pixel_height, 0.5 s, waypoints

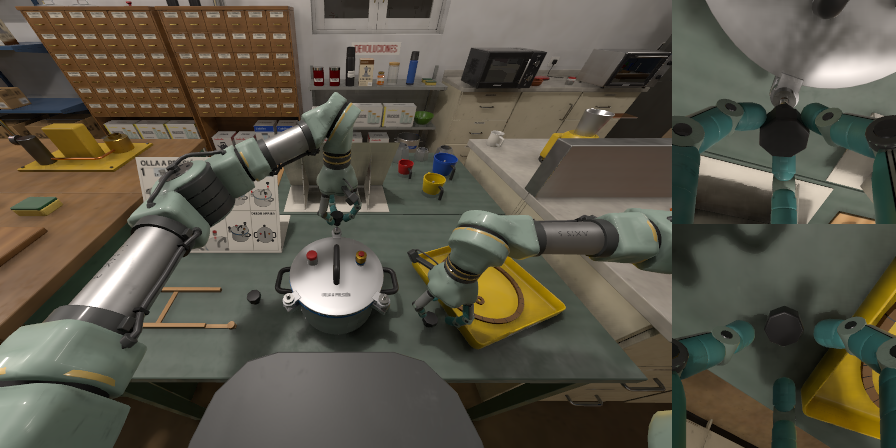R 230 495 248, 0 100 0, 97 0 25, 48, tips 0 -32 147, 28 16 147, -28 16 147. L 2 380 445, 0 100 0, -65 0 -76, 30, tips 0 22 146, 20 -11 145, -20 -12 146. Base. Head 0 42. Camera 570, 0 68 74, 100 0 0

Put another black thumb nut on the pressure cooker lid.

R432313049500500500501t500500500i500500500m499500500 L336218181500500500485t500488495i486507494m515509493 B500500500 E500500
